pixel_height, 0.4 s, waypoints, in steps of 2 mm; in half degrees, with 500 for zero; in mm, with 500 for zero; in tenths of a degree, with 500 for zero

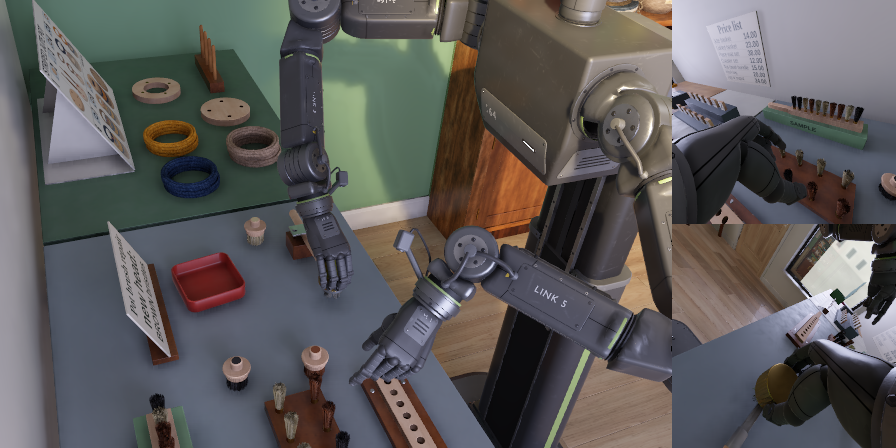R 40 789 894, 0 100 0, 52 0 -86, 45, tips 13 12 104, 17 69 105, 3 68 105, -10 65 102, -23 66 92. L 74 677 595, -52 84 16, 30 0 95, 33, tips 13 -8 105, 13 -71 106, 5 -37 62, -9 -33 55, -18 -33 50. Base. Camera 1707, 3 60 80, 100 -6 0

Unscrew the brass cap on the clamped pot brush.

R332273459500465500484t504545481i500472493m501482495r500496500l500496500 L362361515500500500499t500500500i500500500m501500500r500500500l500500500 B500500500
